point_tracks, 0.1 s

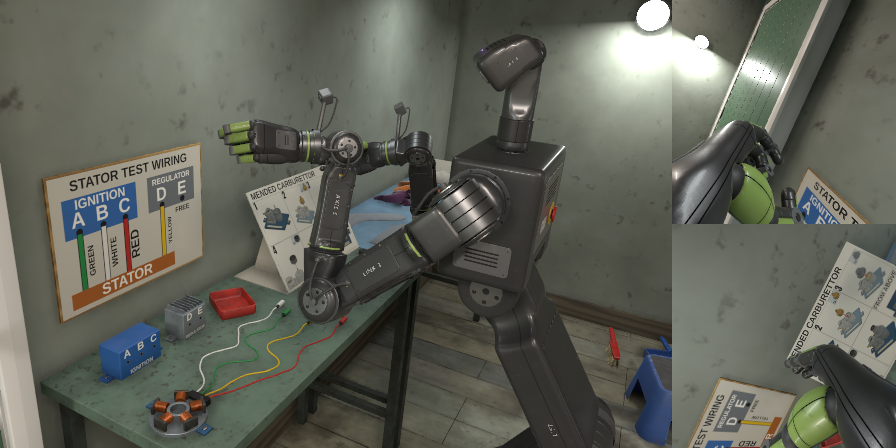R -19 -171 1387, -95 12 -28, -28 1 96, 96, tips 15 -12 123, 21 106 124, 4 106 125, -13 107 122, -28 104 102. L -206 -157 1055, -91 8 40, 41 12 91, 17, tips 17 -23 107, 17 -67 108, 6 -44 75, -10 -40 66, -21 -39 60. Base. Camera 1511, 6 -94 -35
0: (372.6, 149.9, 1.421)
1: (333.8, 150.7, 1.332)
2: (321.3, 156.8, 1.443)
3: (0.015, -0.012, 0.123)
4: (0.021, 0.106, 0.124)
5: (0.004, 0.106, 0.125)
6: (-0.013, 0.107, 0.122)
7: (-0.028, 0.104, 0.102)
10: (281.2, 130.3, 1.007)
11: (231.2, 142.1, 1.072)
12: (219.6, 137.1, 1.039)
13: (0.017, -0.023, 0.107)
14: (0.017, -0.067, 0.108)
15: (0.006, -0.044, 0.075)
16: (-0.010, -0.040, 0.066)
17: (-0.021, -0.039, 0.060)
base: (0.000, 0.000, 0.000)

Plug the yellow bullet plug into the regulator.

0: (372.5, 149.9, 1.421)
1: (333.7, 150.7, 1.332)
2: (321.2, 156.9, 1.443)
10: (277.6, 139.5, 1.032)
11: (233.5, 154.8, 1.105)
12: (221.7, 149.3, 1.077)
13: (0.017, -0.025, 0.107)
14: (0.017, -0.066, 0.108)
15: (0.006, -0.043, 0.075)
